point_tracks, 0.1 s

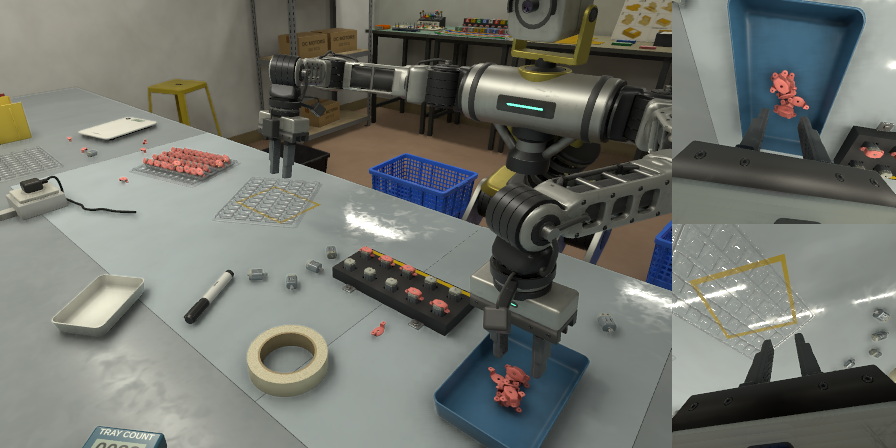R -121 -118 1003, -10 93 36, 73 32 -60, 31. L 236 171 589, 17 85 49, -65 -28 71, 42. Base. Camera 486, -2 -88 -48
0: (283.1, 113.9, 0.959)
1: (272.3, 166.5, 1.018)
2: (287.4, 172.1, 0.987)
10: (520.7, 281.9, 0.530)
11: (496.7, 344.5, 0.611)
12: (541.3, 367.5, 0.567)
base: (0.000, 0.000, 0.000)

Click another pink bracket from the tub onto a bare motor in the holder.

10: (520.5, 282.8, 0.531)
11: (496.4, 345.3, 0.612)
12: (541.0, 368.3, 0.568)
